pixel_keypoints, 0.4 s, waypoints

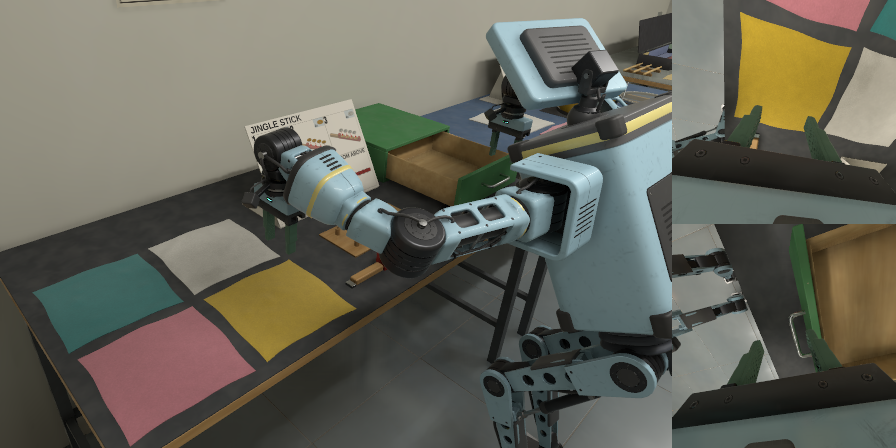R 497 -205 1492, -4 86 50, -65 -41 64, 60. L -118 35 1061, -4 86 51, -68 -40 61, 60. Base. Camera 749, 3 -86 -51

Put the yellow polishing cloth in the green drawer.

R673338500676402499653390500 L454443513442507512465530513 B503523501
